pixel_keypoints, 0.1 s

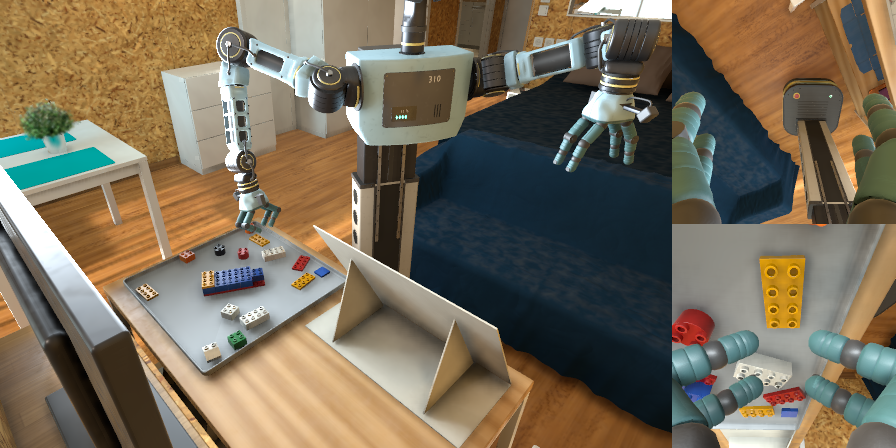R -222 24 1286, 23 91 34, 66 -40 63, 30, tips 19 -23 109, 19 23 109, -19 23 109, -19 -23 109. L 520 -132 854, 2 85 52, -97 14 -19, 112, tips 19 66 131, 19 -66 131, -19 -66 131, -19 66 131. Base. Camera 733, -2 -85 -52

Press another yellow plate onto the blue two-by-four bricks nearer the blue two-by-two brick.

R416466510422525512432516507t500500500i500500500m500500500r500500500 L774311500727406500782395500 B500500500
